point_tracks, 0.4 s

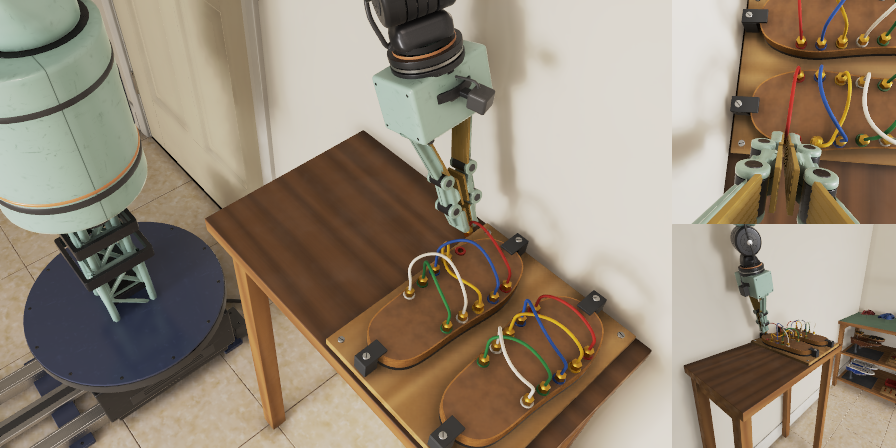R 178 -15 888, 29 75 59, -80 53 -29, 2. Base. Camera 760, 0 -66 -75
0: (444.9, 142.3, 0.817)
1: (466.3, 208.1, 0.892)
2: (454.6, 216.4, 0.885)
base: (0.000, 0.000, 0.000)

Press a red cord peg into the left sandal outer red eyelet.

0: (442.1, 143.1, 0.833)
1: (461.9, 215.3, 0.896)
2: (452.2, 222.0, 0.887)
